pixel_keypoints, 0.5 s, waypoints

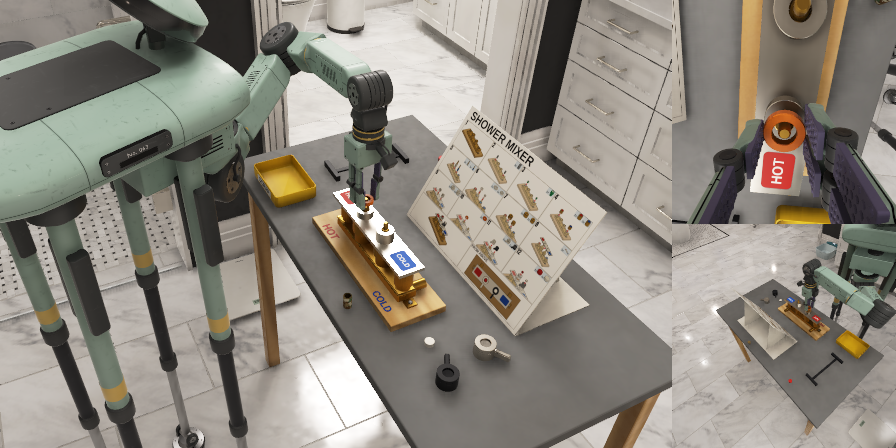R 64 -62 1419, 0 77 64, -85 34 -41, 31. Base. Camera 1022, 0 -77 -64

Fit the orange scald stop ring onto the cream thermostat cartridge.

R531391506538456504520466506 B500500500
